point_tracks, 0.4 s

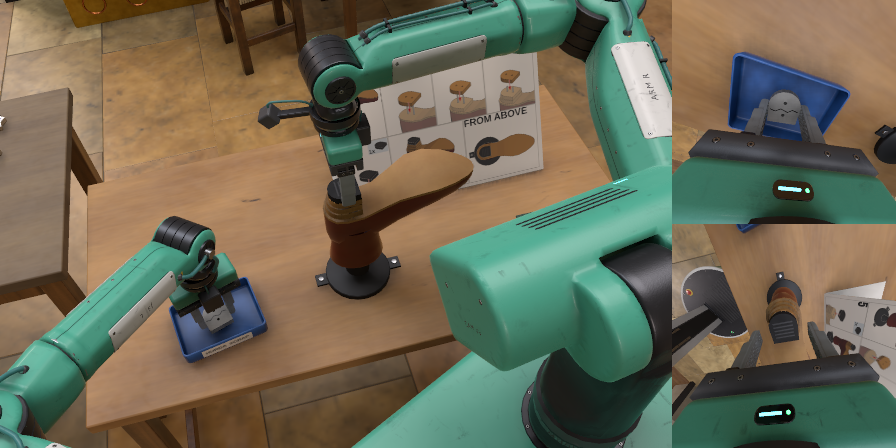R 10 -68 970, 8 61 79, -22 -76 61, 68. L -211 157 1108, 7 61 79, 85 -45 27, 45. Camera 989, -7 -61 -79
0: (335.2, 121.1, 0.875)
1: (348.3, 199.7, 0.943)
2: (335.1, 158.4, 0.996)
10: (197.7, 275.3, 1.013)
11: (231.0, 303.6, 1.116)
12: (197.8, 321.7, 1.099)

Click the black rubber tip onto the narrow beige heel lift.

0: (358.3, 80.2, 0.840)
1: (370.2, 164.8, 0.908)
2: (355.3, 124.0, 0.961)
10: (199.5, 280.5, 1.024)
11: (236.0, 305.9, 1.129)
12: (195.5, 328.1, 1.107)
